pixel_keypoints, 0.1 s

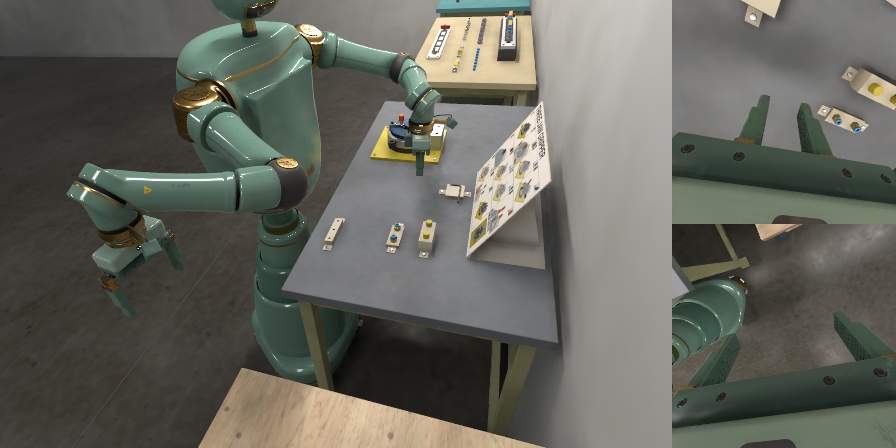R -330 113 756, 10 77 63, -44 60 -67, 110. L 246 -166 1222, 9 76 64, -13 64 -75, 34. Base. Camera 805, -10 -77 -63

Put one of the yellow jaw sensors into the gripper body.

R292517500343556500292630500 L587382468586445468585429470 B500500500
